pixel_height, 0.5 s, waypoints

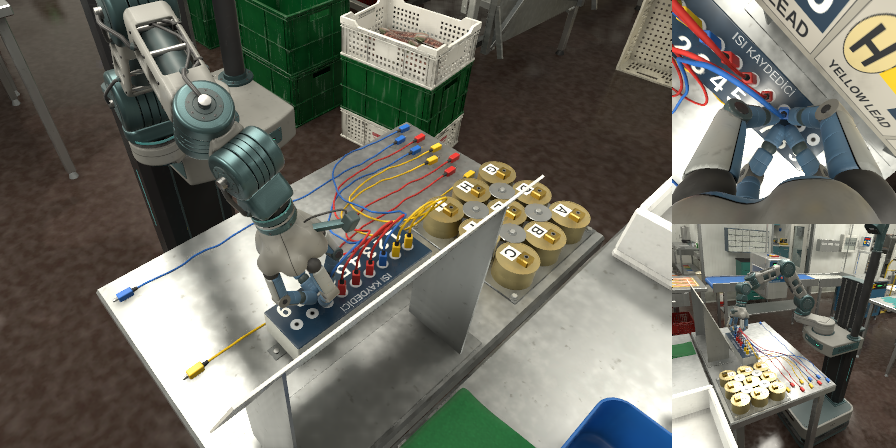R -35 642 492, 30 95 -4, -72 20 -66, 10, tips 0 -19 155, 18 0 156, 0 10 152, -9 0 152. Base. Camera 717, 0 71 71, 100 1 0

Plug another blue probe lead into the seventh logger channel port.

R315295067501500501490t500520488i469498479m500479485r521500485 B500500500
